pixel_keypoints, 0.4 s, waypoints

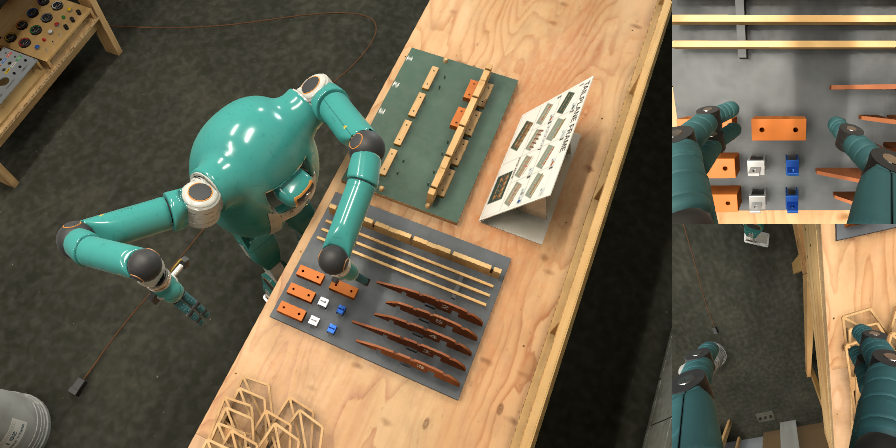R -386 197 1549, 11 46 88, 83 45 -33, 126, tips 0 -75 146, 12 74 147, -12 74 147. L 34 139 1718, 17 22 96, 88 40 -25, 87, tips 0 53 146, 12 -51 147, -12 -51 147. Base. Camera 1681, -6 -45 -89

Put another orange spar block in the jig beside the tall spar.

R328589500323595500367638500 L499581513525603512487579512t500501500i500500500m500500500 B500500500
